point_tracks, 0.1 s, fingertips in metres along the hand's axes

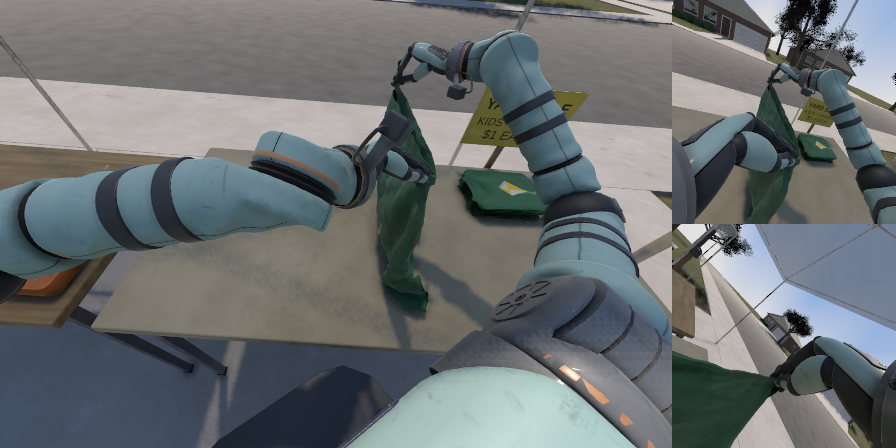R 136 -314 544, -48 18 86, -55 -82 -13, 0, tips 12 40 103, 19 41 105, 4 38 105. L 116 -66 334, 89 24 38, 11 71 -70, 0, tips 11 -36 104, 18 -39 105, 3 -42 107. Base. Head -32 45. Camera 584, 5 -64 -77
0: (443.1, 35.3, 0.441)
1: (399.0, 84.9, 0.545)
2: (394.3, 76.8, 0.543)
3 thumb: (0.012, 0.040, 0.103)
4 index: (0.019, 0.041, 0.105)
5 middle: (0.004, 0.038, 0.105)
10: (343.0, 141.1, 0.288)
11: (423.4, 178.4, 0.327)
12: (418.2, 170.0, 0.341)
13 thumb: (0.011, -0.036, 0.104)
14 index: (0.018, -0.039, 0.105)
15 middle: (0.003, -0.042, 0.107)
base: (0.000, 0.000, 0.000)
head: (-0.550, 0.780)

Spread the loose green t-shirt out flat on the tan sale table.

0: (427.6, 43.0, 0.453)
1: (388.4, 91.9, 0.557)
2: (383.5, 84.2, 0.555)
3 thumb: (0.019, 0.072, 0.081)
4 index: (0.013, 0.014, 0.088)
5 middle: (0.005, 0.025, 0.097)
10: (325.4, 153.2, 0.299)
11: (404.6, 187.5, 0.340)
12: (399.7, 179.6, 0.354)
13 thumb: (0.018, -0.072, 0.081)
14 index: (0.014, -0.016, 0.089)
15 middle: (0.005, -0.026, 0.096)
head: (-0.549, 0.780)
